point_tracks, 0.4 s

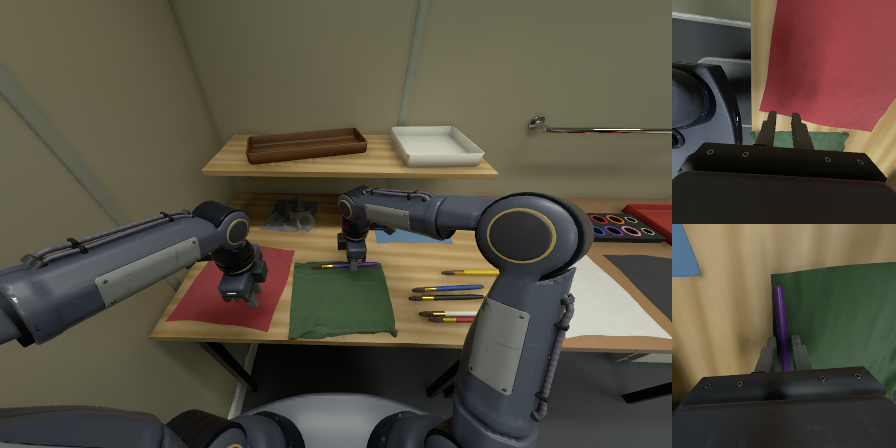R 49 115 663, 0 74 67, 7 67 -74, 21. L -188 166 517, 0 74 68, 0 -68 74, 21. Base. Head 0 42. Camera 550, 0 -74 -67
0: (353.8, 233.3, 0.582)
1: (350.8, 256.5, 0.678)
2: (352.5, 267.7, 0.648)
10: (238.3, 262.8, 0.436)
11: (255.9, 287.0, 0.532)
12: (251.1, 303.3, 0.501)
base: (0.000, 0.000, 0.000)
head: (-0.001, 0.735)

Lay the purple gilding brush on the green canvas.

0: (353.8, 233.9, 0.584)
1: (350.8, 256.9, 0.680)
2: (352.5, 268.1, 0.650)
10: (238.4, 262.9, 0.436)
11: (255.9, 287.1, 0.532)
12: (251.1, 303.4, 0.501)
head: (-0.001, 0.736)
